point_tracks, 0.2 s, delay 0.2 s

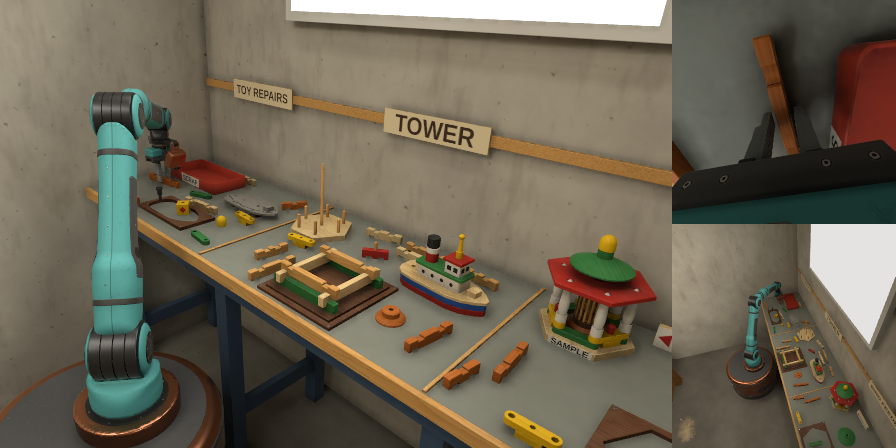R -659 -178 1900, -4 92 39, 59 -29 75, 26. Base. Camera 636, 4 -92 -40
0: (159.9, 146.0, 1.853)
1: (158.0, 178.0, 1.883)
2: (168.2, 175.3, 1.917)
base: (0.000, 0.000, 0.000)

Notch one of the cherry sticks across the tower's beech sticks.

0: (159.4, 145.9, 1.852)
1: (160.6, 177.2, 1.892)
2: (165.1, 176.0, 1.907)
